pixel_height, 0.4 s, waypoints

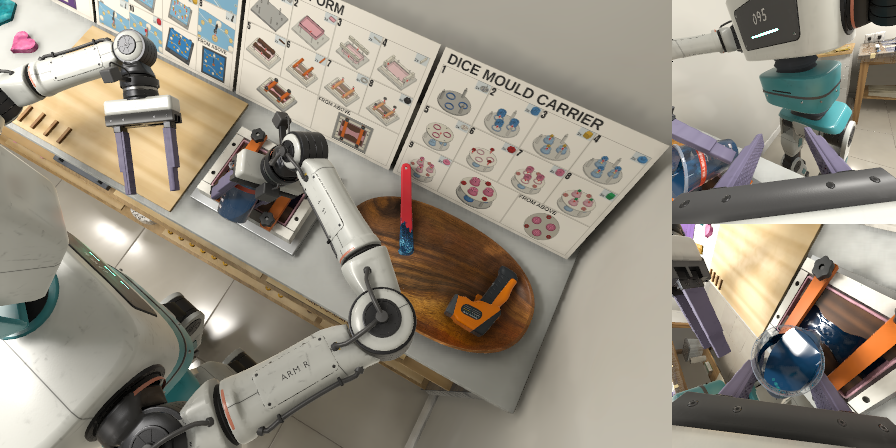R -203 865 359, -59 80 2, 80 59 -3, 72. L -354 816 361, 9 40 -91, -100 7 -7, 75. Base. Camera 962, 0 94 33, 100 0 0

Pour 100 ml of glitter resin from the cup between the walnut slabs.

R235195101521500487492 L151186146 B500500500
